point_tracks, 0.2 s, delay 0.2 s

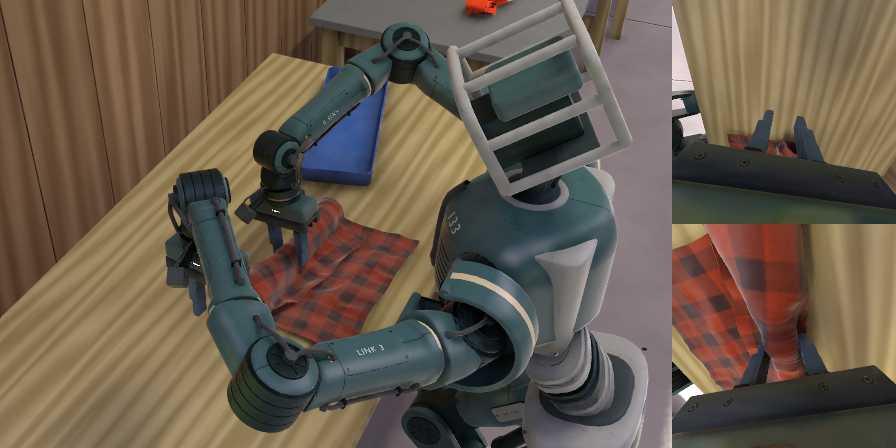R -80 52 1637, 8 82 57, -86 -24 46, 39. L -180 126 1334, -3 79 61, -85 -34 40, 30. Base. Camera 1093, 2 -79 -62
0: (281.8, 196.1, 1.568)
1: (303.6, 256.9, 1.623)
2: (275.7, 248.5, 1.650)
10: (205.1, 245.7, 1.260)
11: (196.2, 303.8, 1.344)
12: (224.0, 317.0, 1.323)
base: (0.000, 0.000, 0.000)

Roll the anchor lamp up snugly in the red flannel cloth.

0: (302.8, 202.9, 1.551)
1: (303.5, 259.0, 1.626)
2: (280.4, 245.6, 1.639)
10: (205.3, 245.6, 1.260)
11: (196.3, 303.8, 1.344)
12: (224.1, 317.1, 1.323)
